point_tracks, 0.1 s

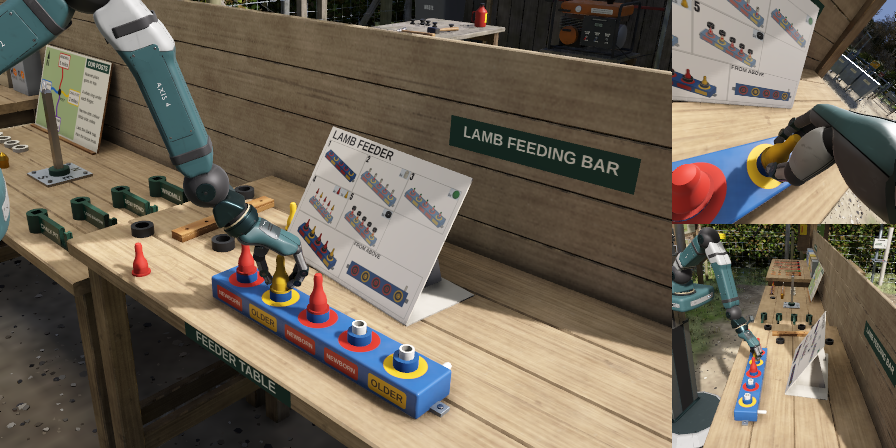R -101 101 1251, 1 82 58, 99 5 -9, 26, tips 15 24 124, 24 65 125, 6 65 125. Base. Camera 698, 1 -91 -41
0: (277.0, 224.6, 1.182)
1: (268.4, 276.7, 1.253)
2: (292.9, 278.2, 1.249)
3: (0.015, 0.024, 0.124)
4: (0.024, 0.065, 0.125)
5: (0.006, 0.065, 0.125)
base: (0.000, 0.000, 0.000)

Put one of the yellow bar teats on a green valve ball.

0: (277.0, 224.6, 1.182)
1: (266.8, 276.7, 1.253)
2: (294.4, 278.3, 1.249)
3: (0.015, 0.020, 0.124)
4: (0.024, 0.069, 0.125)
5: (0.006, 0.069, 0.126)
base: (0.000, 0.000, 0.001)
